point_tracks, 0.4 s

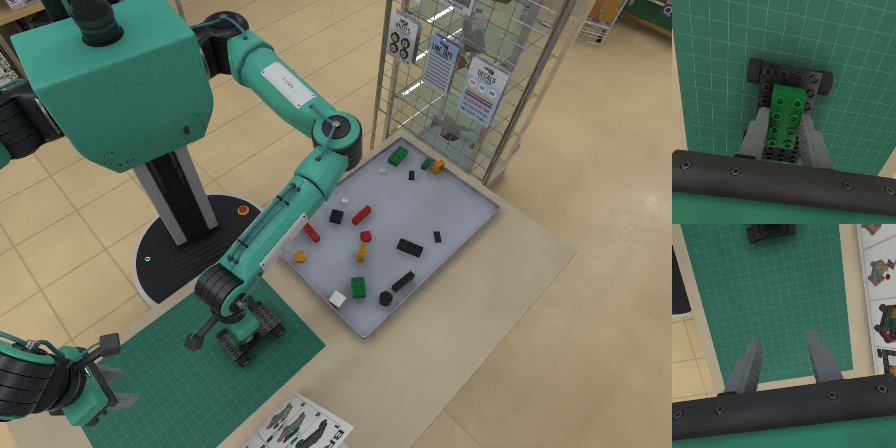R -361 274 713, 19 38 90, 68 61 -40, 46. L -203 230 921, -1 55 84, -69 -61 39, 31. Base. Camera 963, 1 -55 -84
0: (65.8, 383.1, 0.605)
1: (110.8, 371.4, 0.726)
2: (129.7, 401.3, 0.700)
10: (230.6, 307.9, 0.821)
11: (234.4, 320.9, 0.931)
12: (248.4, 337.4, 0.911)
base: (0.000, 0.000, 0.000)

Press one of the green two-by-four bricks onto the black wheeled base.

0: (65.9, 383.2, 0.605)
1: (110.8, 371.6, 0.726)
2: (129.7, 401.5, 0.700)
10: (231.3, 310.1, 0.829)
11: (239.1, 327.5, 0.933)
12: (244.7, 334.1, 0.925)
